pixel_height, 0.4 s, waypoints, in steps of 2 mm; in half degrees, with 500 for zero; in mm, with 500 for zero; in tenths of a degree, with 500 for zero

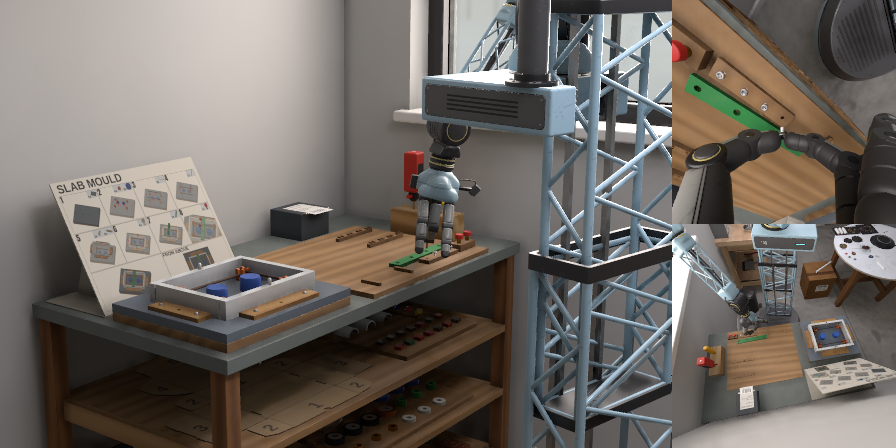R 215 615 2458, -17 99 1, 1 1 -100, 3, tips 0 -16 158, 30 117 164, 0 10 160, -30 116 164. Base. Camera 1543, 0 23 97, 100 1 0

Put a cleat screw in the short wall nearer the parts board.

R393246471500515501497t500502499i500503498m500498499r500500500 B500500500
